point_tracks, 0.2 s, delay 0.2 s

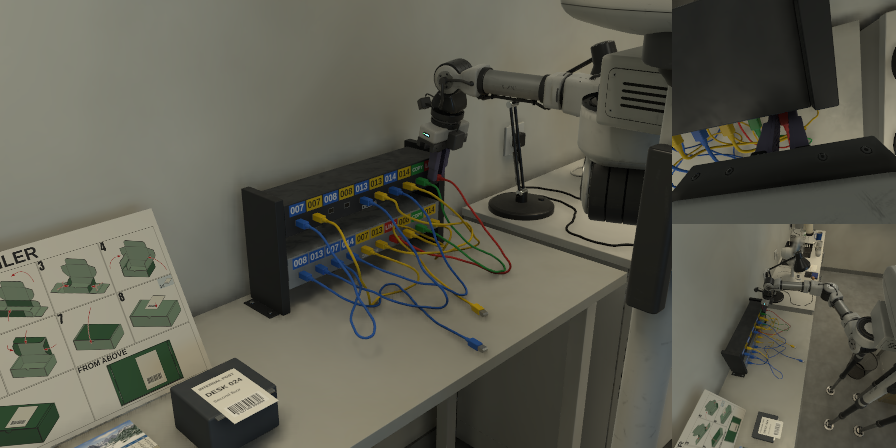R 221 -111 1584, -9 85 52, 75 -28 60, 13. Camera 1457, -3 -93 -38
0: (444.5, 122.3, 1.522)
1: (430.1, 174.3, 1.574)
2: (440.0, 170.7, 1.594)

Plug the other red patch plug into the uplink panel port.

0: (441.7, 121.0, 1.527)
1: (429.7, 172.4, 1.582)
2: (435.7, 170.3, 1.595)
